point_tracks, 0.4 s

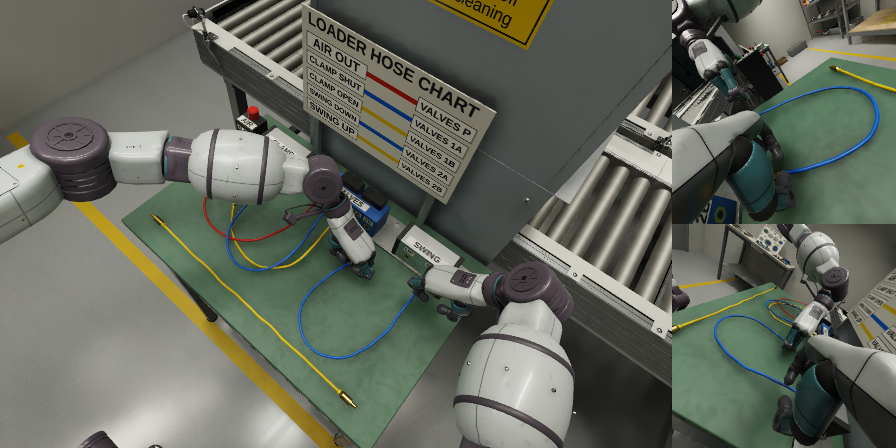R 209 173 848, -6 50 86, -77 -57 28, 8, tips 24 38 133, 26 79 135, 9 54 93. L 33 100 959, -5 51 86, -76 -58 29, 9, tips 24 -38 133, 26 -80 135, 8 -54 93. Base. Camera 1746, 6 -50 -86
0: (449.0, 282.6, 0.744)
1: (437.3, 307.2, 0.844)
2: (426.2, 299.0, 0.851)
3: (0.024, 0.038, 0.133)
4: (0.026, 0.079, 0.135)
5: (0.009, 0.054, 0.093)
10: (352.9, 240.7, 0.856)
11: (343.8, 260.2, 0.963)
12: (352.9, 267.4, 0.955)
13: (0.024, -0.038, 0.133)
14: (0.026, -0.080, 0.135)
15: (0.008, -0.054, 0.093)
base: (0.000, 0.000, 0.000)

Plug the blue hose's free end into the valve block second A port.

0: (426.1, 263.1, 0.754)
1: (417.2, 289.7, 0.853)
2: (406.5, 281.7, 0.861)
3: (0.023, 0.037, 0.133)
10: (338.6, 218.2, 0.812)
11: (333.3, 242.8, 0.918)
12: (342.8, 249.5, 0.909)
13: (0.024, -0.037, 0.133)
14: (0.026, -0.079, 0.135)
